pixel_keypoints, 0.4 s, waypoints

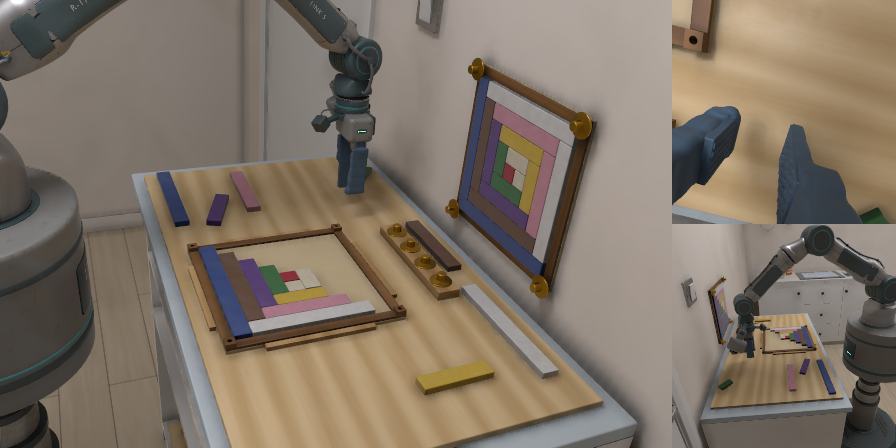R 21 -83 1335, -6 90 44, -32 -43 84, 34. Base. Camera 1446, 6 -87 -49

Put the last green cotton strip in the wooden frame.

R522327579528412588507402572 B500500500
